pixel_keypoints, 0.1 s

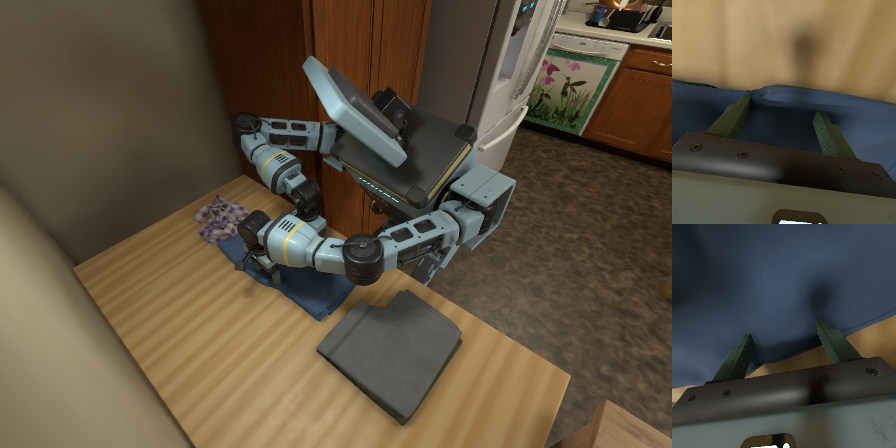R -85 62 1137, 2 73 69, -76 -44 49, 80. L -214 158 1036, 2 72 69, -75 -45 48, 81. Base. Camera 1644, -2 -72 -69

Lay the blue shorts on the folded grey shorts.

R472489504485537504464516504 L424536502421563502442588502 B500500500
